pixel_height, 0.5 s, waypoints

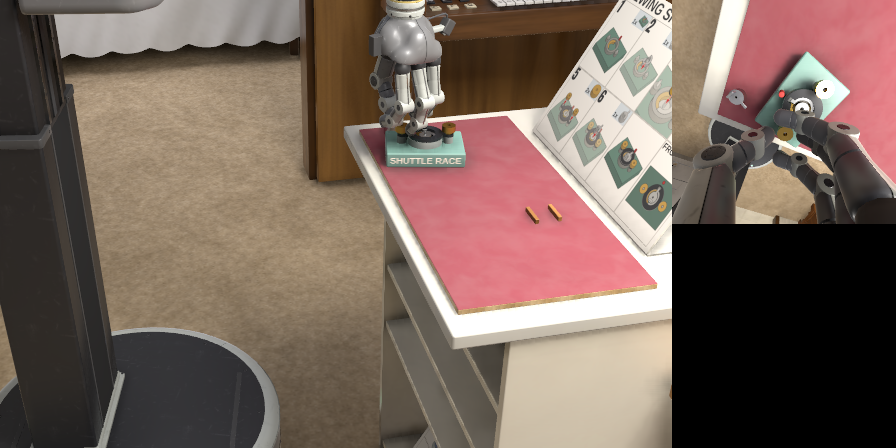R 105 638 1416, 0 100 0, 56 0 -83, 29, tips 0 -25 176, 30 -4 167, 0 27 178, -30 -4 167. Base. Camera 717, 0 51 86, 100 1 0

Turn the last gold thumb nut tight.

R400116078501484500499t500500500i500500501m500500500r500501500 B500500500
